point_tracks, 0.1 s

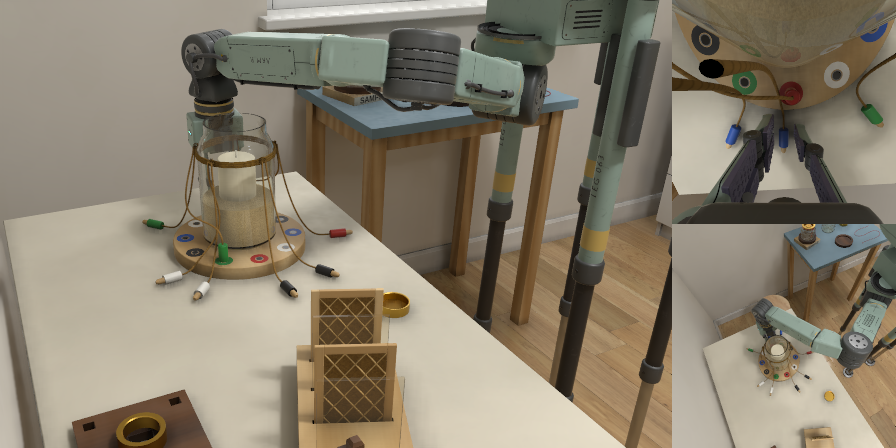R -201 -47 1200, -2 90 44, -92 15 -35, 26. Base. Camera 522, 2 -90 -44
0: (214.6, 129.0, 1.146)
1: (231.5, 193.7, 1.208)
2: (205.5, 197.4, 1.192)
base: (0.000, 0.000, 0.000)

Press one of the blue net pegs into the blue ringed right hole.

0: (214.5, 133.3, 1.150)
1: (231.7, 197.7, 1.211)
2: (205.7, 201.5, 1.195)
